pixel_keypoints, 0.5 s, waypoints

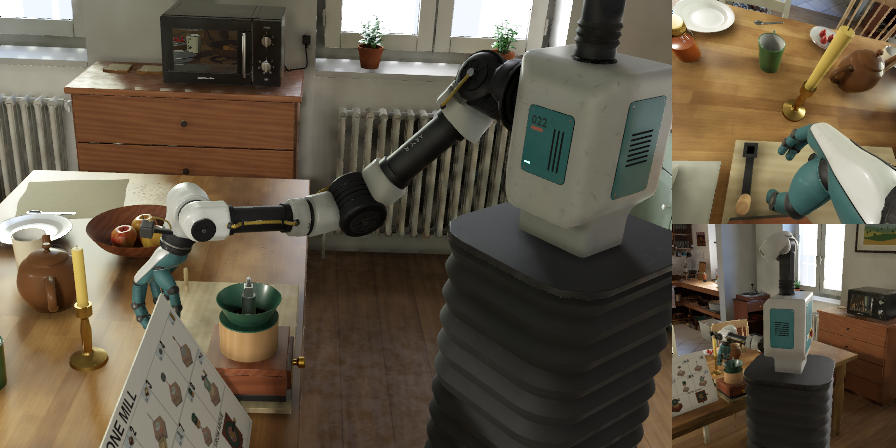R -326 177 1418, 20 98 3, -87 16 47, 48, tips 15 15 124, 24 78 125, 7 78 125, -10 41 66, -22 39 59. Base. Camera 902, 4 -91 -41

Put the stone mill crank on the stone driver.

R313546501341637500311643501t500499500i500500500m500500500r500500500l501500500 B591578430
